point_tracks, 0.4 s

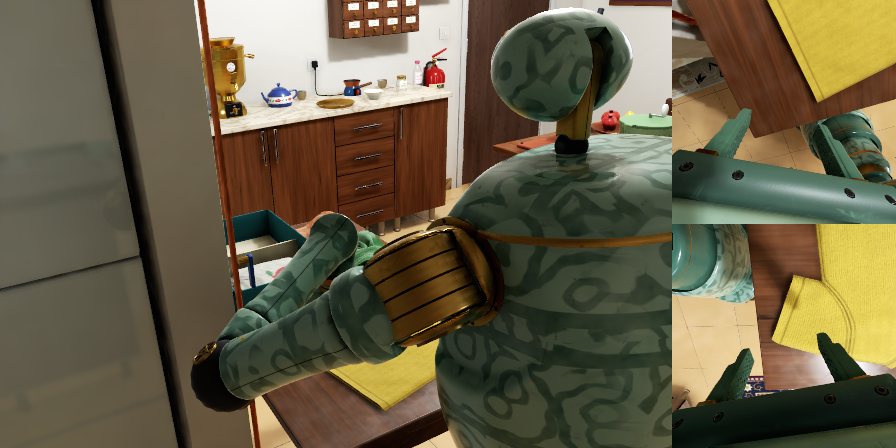R 350 222 1177, 4 93 38, -65 -26 72, 77. L 8 216 1033, 5 92 38, 100 -3 -6, 77. Base. Camera 1520, -5 -92 -38
0: (513.1, 280.4, 1.132)
1: (530.2, 343.3, 1.142)
2: (488.7, 324.0, 1.212)
10: (336.3, 285.6, 0.987)
11: (367.1, 345.1, 1.030)
12: (312.3, 346.0, 1.036)
base: (0.000, 0.000, 0.000)

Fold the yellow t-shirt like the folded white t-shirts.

0: (513.7, 284.9, 1.134)
1: (528.4, 346.6, 1.148)
2: (491.5, 329.3, 1.210)
10: (353.9, 294.5, 0.999)
11: (380.2, 356.9, 1.031)
12: (334.1, 349.7, 1.059)
